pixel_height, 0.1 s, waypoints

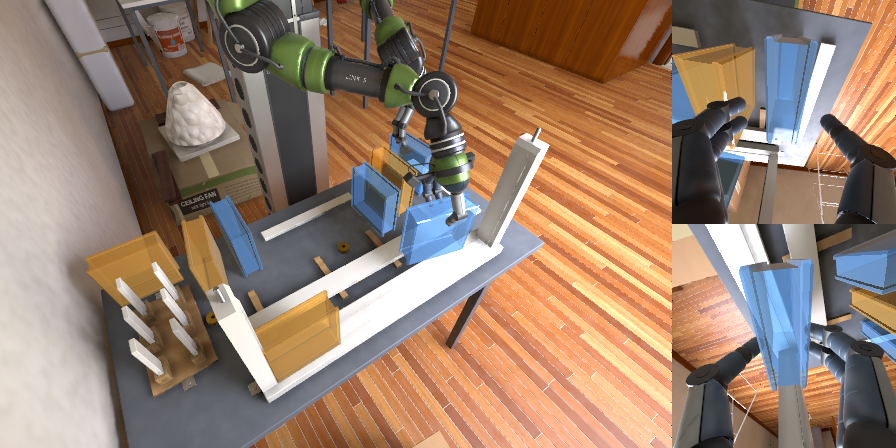R 206 510 496, 11 99 7, -32 -3 95, 44, tips 0 -31 145, 12 31 146, -12 31 146. L 201 533 812, 6 99 -13, 81 3 58, 82, tips 0 50 145, 12 -49 146, -12 -49 147. Base. Camera 706, -2 74 67, 100 3 0

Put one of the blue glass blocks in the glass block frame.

R475212188500474499485t500522493i500481495m500481495 L414133173500500500499t500500500i500500500m500500500 B500500500
